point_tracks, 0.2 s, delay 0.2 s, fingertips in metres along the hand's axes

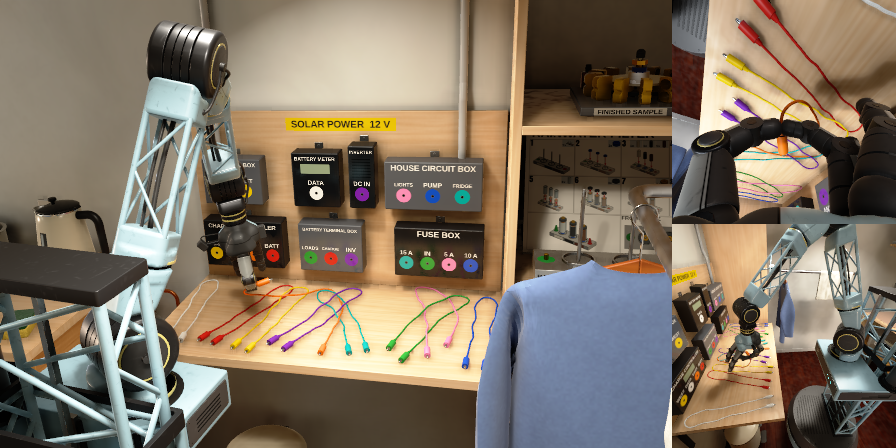R -211 153 1663, 18 91 38, -16 -36 92, 0, tips 0 -14 158, 30 101 173, 0 5 161, -30 101 173. Base. Camera 836, -5 -93 -35
0: (239.7, 241.3, 1.617)
1: (251.2, 285.9, 1.654)
2: (250.8, 282.4, 1.672)
3 thumb: (0.000, -0.014, 0.158)
4 index: (0.030, 0.101, 0.173)
5 middle: (0.000, 0.005, 0.161)
6 ring: (-0.030, 0.101, 0.173)
base: (0.000, 0.000, 0.000)

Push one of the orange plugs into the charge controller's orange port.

0: (230.3, 238.7, 1.645)
1: (242.8, 281.5, 1.687)
2: (238.9, 279.1, 1.702)
3 thumb: (0.000, 0.004, 0.146)
4 index: (0.030, 0.098, 0.175)
5 middle: (0.000, -0.023, 0.139)
6 ring: (-0.030, 0.098, 0.175)
